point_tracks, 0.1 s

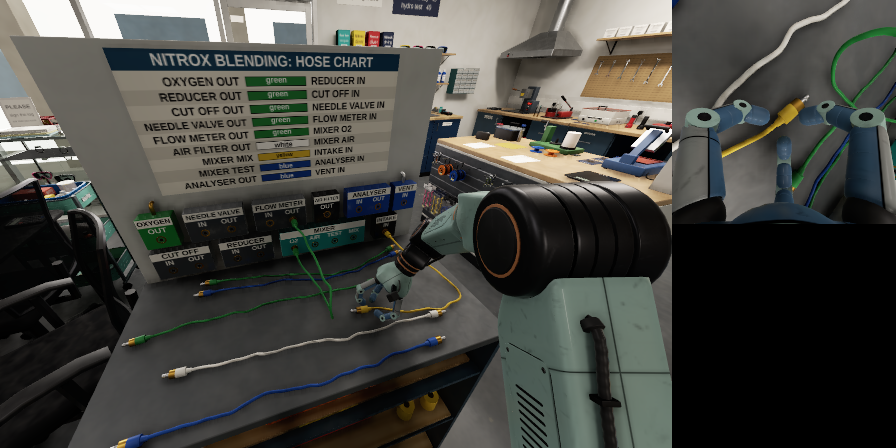R 91 225 665, -52 76 38, -56 -64 52, 35, tips 0 -26 133, 22 13 132, -22 13 133. Base. Head -17 32. Camera 562, 0 -85 -52
0: (395.4, 275.4, 0.620)
1: (374.8, 314.0, 0.651)
2: (362.0, 297.3, 0.680)
3: (0.000, -0.026, 0.133)
4: (0.022, 0.013, 0.132)
5: (-0.022, 0.013, 0.133)
base: (0.000, 0.000, 0.000)
head: (-0.303, 0.553)

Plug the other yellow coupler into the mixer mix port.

0: (393.7, 279.4, 0.626)
1: (373.3, 317.5, 0.657)
2: (360.6, 300.8, 0.686)
4: (0.022, 0.013, 0.133)
